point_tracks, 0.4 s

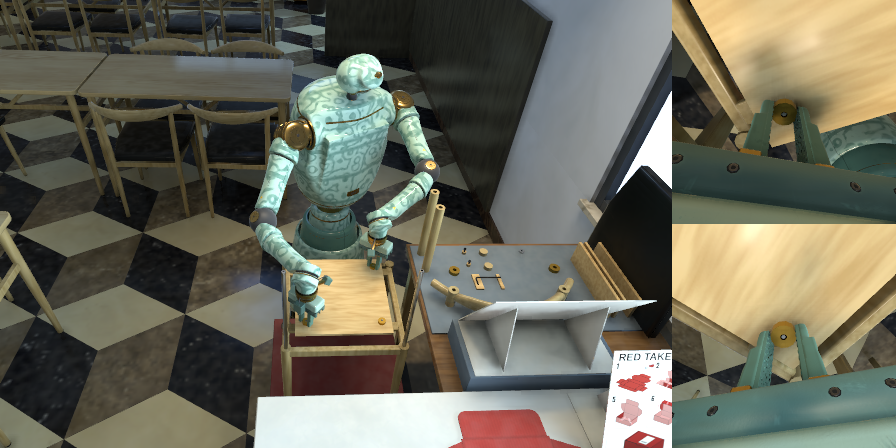R -98 312 1530, -5 77 64, 81 41 -42, 25. L 139 150 1741, -4 76 64, -86 -36 37, 23. Base. Camera 1976, 5 -76 -65
0: (305.3, 294.1, 1.453)
1: (299.5, 315.7, 1.539)
2: (310.2, 322.4, 1.520)
10: (375.7, 239.4, 1.664)
11: (367.4, 261.2, 1.749)
12: (377.7, 265.8, 1.733)
base: (0.000, 0.000, 0.000)

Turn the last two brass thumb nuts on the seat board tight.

0: (305.3, 294.2, 1.456)
1: (303.3, 316.7, 1.539)
2: (306.7, 320.8, 1.527)
10: (375.6, 239.4, 1.664)
11: (365.1, 262.2, 1.745)
12: (379.5, 265.1, 1.737)
